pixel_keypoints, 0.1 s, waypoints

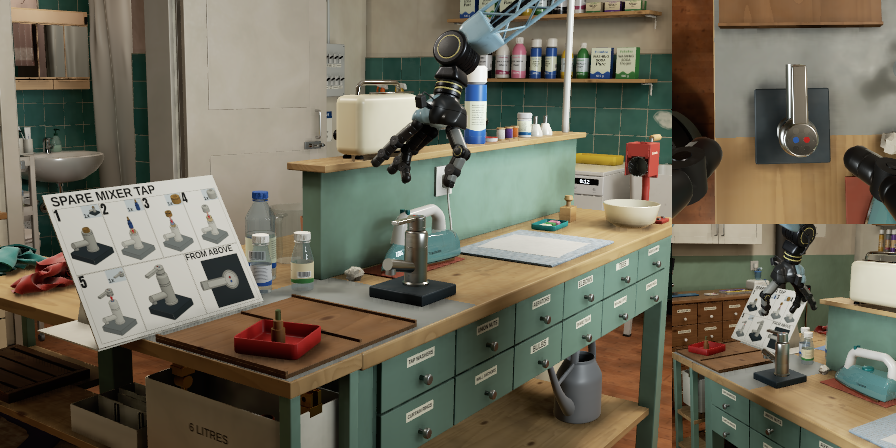R 198 -105 1861, -24 97 -9, -74 -12 67, 89, tips 0 -57 176, 30 124 157, 0 55 178, -30 124 157. Camera 482, 0 -99 -17

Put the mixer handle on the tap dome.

R603346499613428498570422501t500499500i500500500m500500500r500500500
